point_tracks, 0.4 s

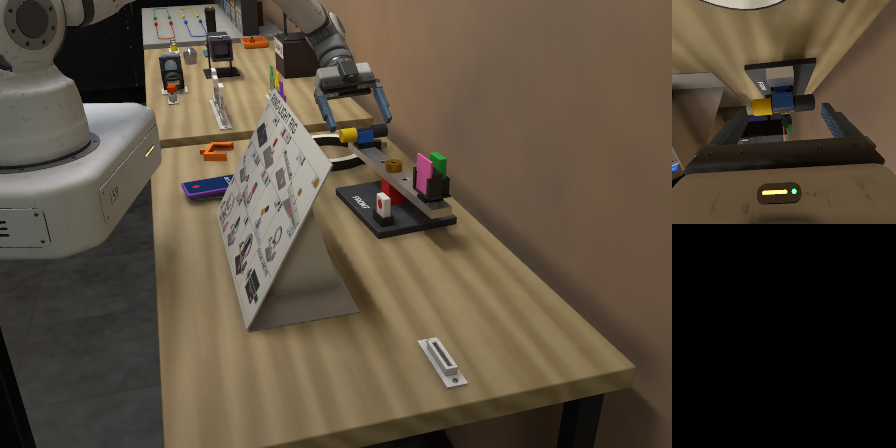R 47 -202 1272, 31 87 -38, 93 -20 31, 106. Base. Camera 1220, -2 -90 -44
0: (339.7, 71.3, 1.318)
1: (328.8, 124.2, 1.252)
2: (388.2, 114.8, 1.291)
base: (0.000, 0.000, 0.000)

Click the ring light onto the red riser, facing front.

0: (326.0, 63.3, 1.337)
1: (337.9, 112.6, 1.279)
2: (372.1, 103.5, 1.322)
